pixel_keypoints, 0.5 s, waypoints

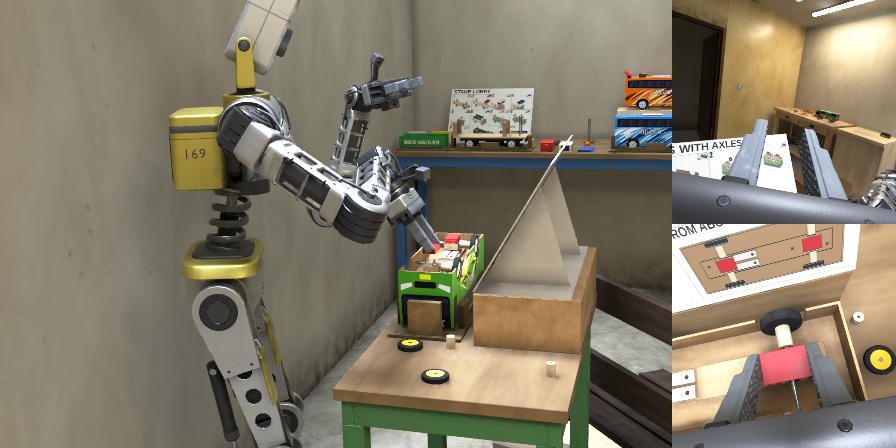R 202 42 1983, 58 82 -1, -33 22 -92, 41. L 172 -322 2134, 54 -6 -84, -81 23 -53, 31. Base. Camera 665, -4 -97 -22

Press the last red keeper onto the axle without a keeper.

R563477501597541499592550504 B500500500
